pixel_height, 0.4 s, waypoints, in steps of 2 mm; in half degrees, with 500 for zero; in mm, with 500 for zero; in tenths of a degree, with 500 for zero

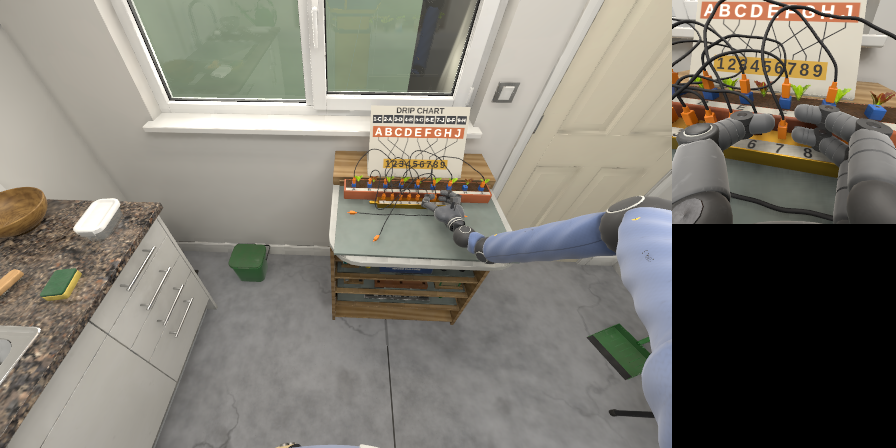R 417 802 917, -11 13 99, 99 2 11, 21, tips 0 -22 158, 15 21 160, -15 21 160. Base. Camera 1712, 0 73 68, 100 0 0

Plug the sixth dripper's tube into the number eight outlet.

R438191474496524501499t500500501i500500500m500500500 B500500500
